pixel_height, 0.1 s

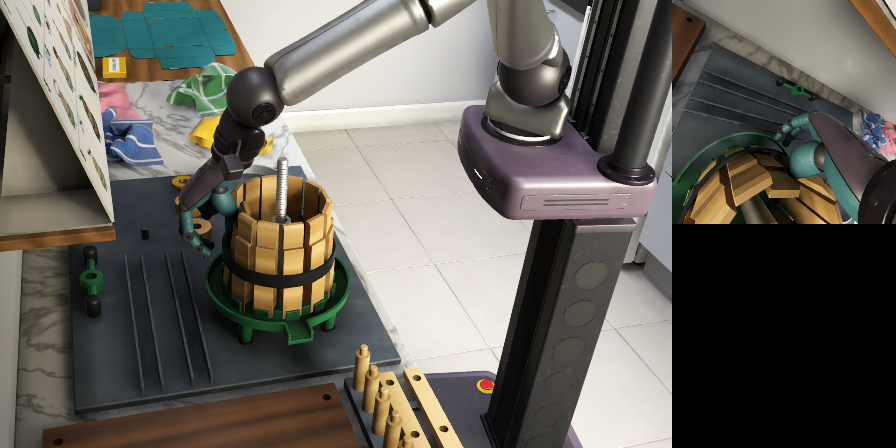R -118 661 960, 31 95 5, -95 30 8, 16, tips 15 39 124, 29 70 125, 11 70 125, -10 41 58, -21 38 54. Base. Camera 791, 4 54 84, 100 -7 0

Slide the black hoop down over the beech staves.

R222237135500500500499t499500500i500500500m500501500r500499500l500500500 B500500500
